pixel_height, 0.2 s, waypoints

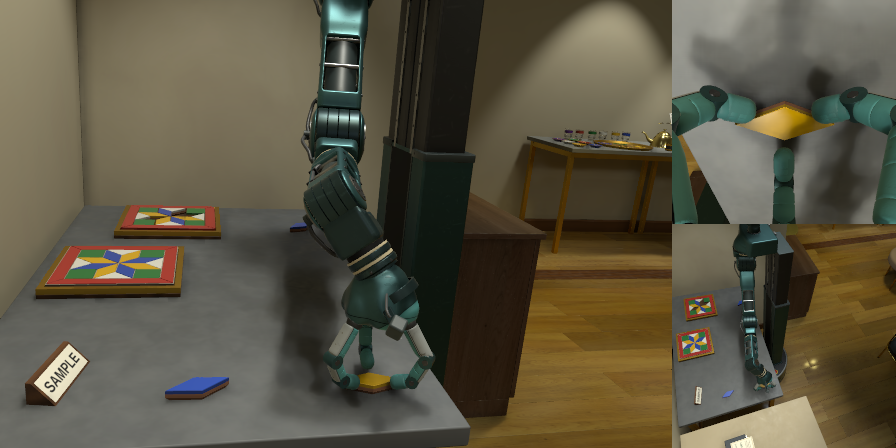R 77 407 712, 0 100 0, -93 0 38, 49, tips 0 -33 137, 28 16 137, -28 16 137. Base. Camera 419, 2 27 96, 100 -7 0

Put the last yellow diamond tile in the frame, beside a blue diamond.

R370383007500500500499t500500500i501500500m500500501 B500500500
